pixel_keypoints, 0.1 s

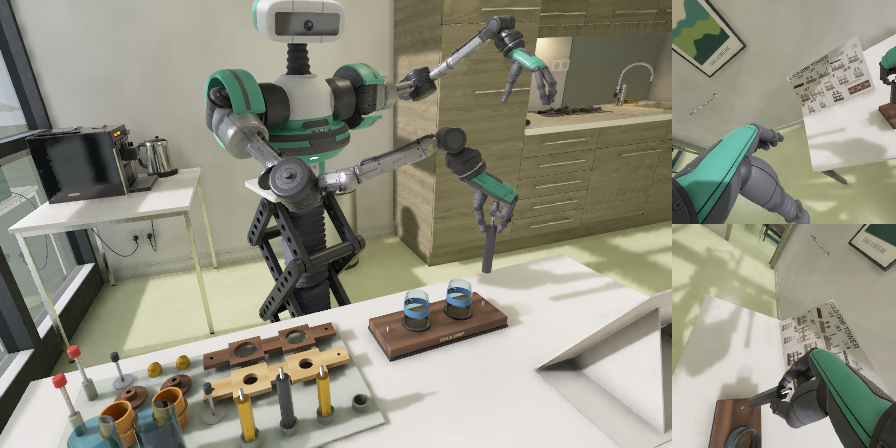R 342 8 818, 4 92 39, 98 4 -20, 7, tips 18 31 124, 16 62 125, 6 45 63, -10 43 56, -22 41 51. L 526 -347 1043, 5 92 38, -61 -28 74, 96, tips 15 12 123, 21 -106 124, 4 -106 125, -13 -107 122, -28 -104 102. Base. Camera 1309, -5 -92 -38

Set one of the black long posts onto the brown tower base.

R659444514647521512658521514t501520493i503480493m500500500r500500500l500500500 L692243499 B500500500
